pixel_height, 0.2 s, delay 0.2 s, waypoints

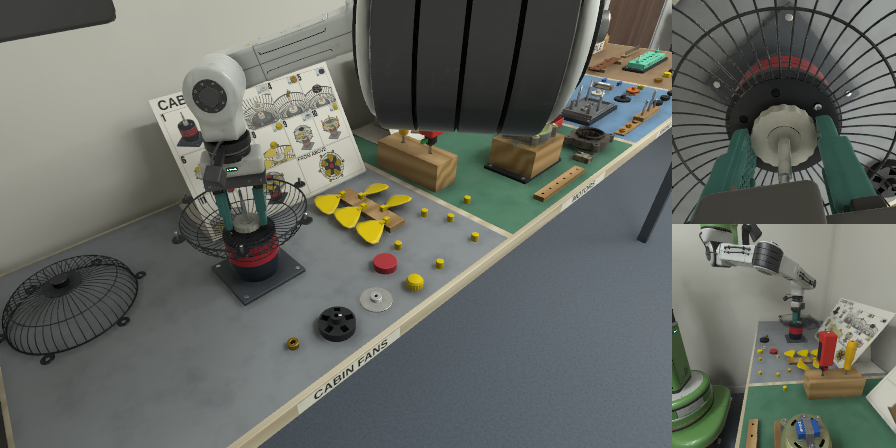R -181 408 590, 0 100 0, 99 0 16, 47. Base. Camera 531, -4 59 81, 100 7 0

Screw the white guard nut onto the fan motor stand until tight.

R245216123500546500490 B500500500
